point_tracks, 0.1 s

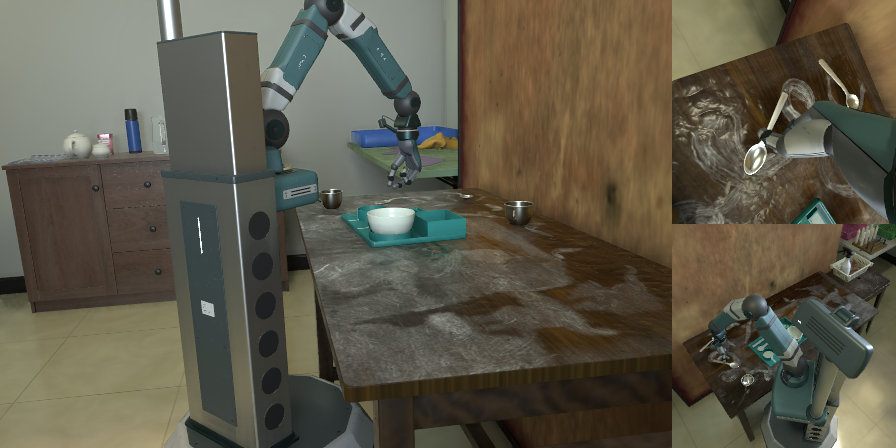R 173 -109 1650, -50 86 -9, 73 48 48, 0, tips 50 49 117, 21 47 121, 5 41 64. Base. Camera 315, -5 -97 -22
0: (415.1, 149.9, 1.661)
1: (392.6, 183.5, 1.645)
2: (397.3, 187.0, 1.655)
3: (0.050, 0.049, 0.117)
4: (0.021, 0.047, 0.121)
5: (0.005, 0.041, 0.064)
base: (0.000, 0.000, 0.000)

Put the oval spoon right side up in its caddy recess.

0: (414.8, 153.7, 1.664)
1: (392.3, 187.3, 1.648)
2: (397.1, 190.8, 1.658)
3: (0.050, 0.048, 0.117)
4: (0.020, 0.048, 0.121)
